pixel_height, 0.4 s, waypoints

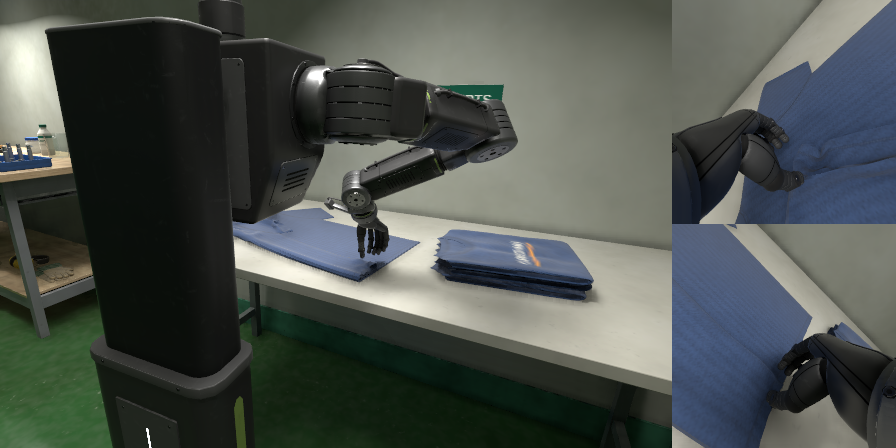R 86 356 906, -4 100 -6, 56 7 82, 30, tips 13 18 104, 17 61 105, 4 61 105, -10 61 102, -24 63 92. L -232 359 1311, -4 100 -6, -57 -7 -82, 42, tips 12 -12 105, 18 -67 105, 3 -66 105, -10 -67 102, -23 -68 92. Base. Camera 408, 0 30 96, 100 -1 0

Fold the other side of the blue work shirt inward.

R368256033500500500508t500496500i500504500m500504500r500504500l500504500 L273215031500500500501t500500500i500500500m500500500r500500500l500500500 B500500500
